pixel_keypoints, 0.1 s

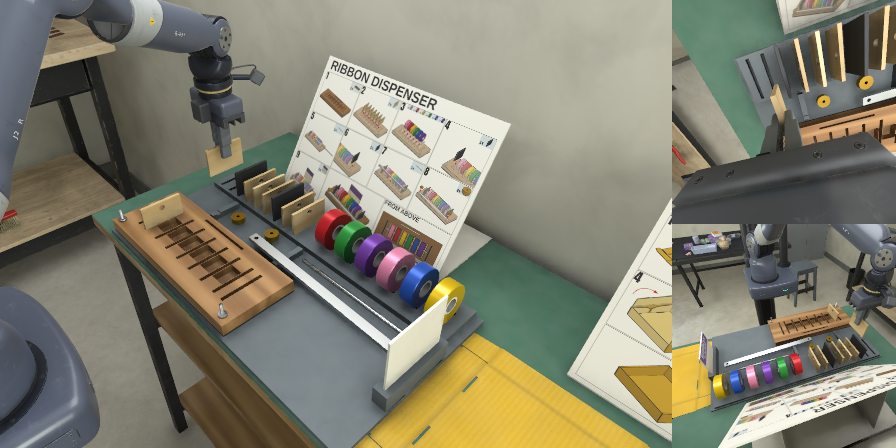R -224 -147 1012, -1 79 61, 69 45 -57, 6. Base. Camera 637, 1 -79 -61

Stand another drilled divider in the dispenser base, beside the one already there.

R359309455366395457372401460 B500500500
